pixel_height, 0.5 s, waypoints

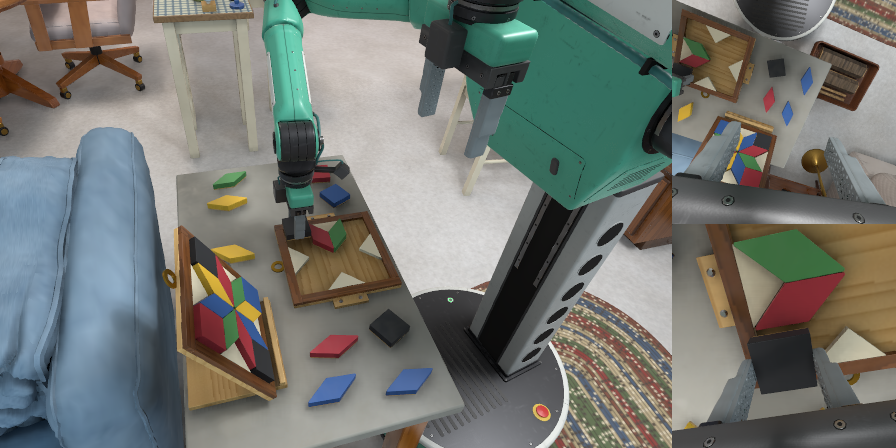R -54 670 700, -1 100 0, 27 0 -96, 53. L 142 260 440, -1 100 1, 44 1 -90, 79. Camera 724, 3 69 72, 100 -5 0

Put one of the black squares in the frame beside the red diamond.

R297227042500500500495 L450123464
